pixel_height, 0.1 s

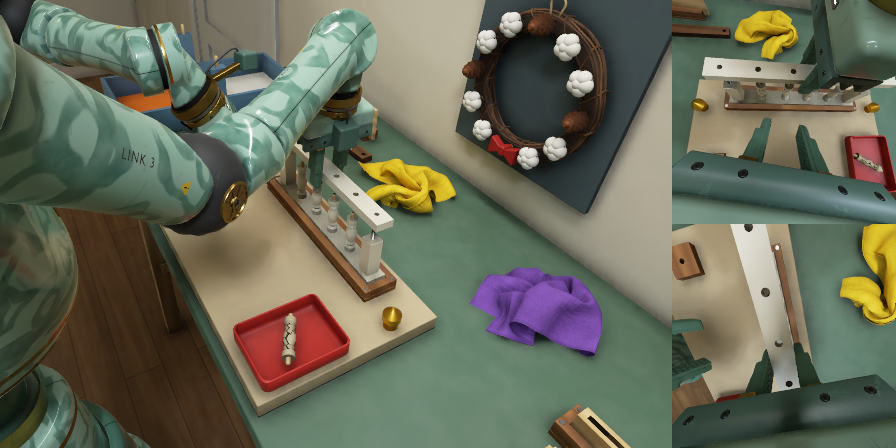R 8 423 634, -5 100 8, 85 0 53, 27. L -90 402 621, 54 82 19, 34 0 -94, 36. Base. Camera 561, 3 63 77, 100 -5 0

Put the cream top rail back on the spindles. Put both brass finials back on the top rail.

R325177135500500500490 L261165159 B500500500
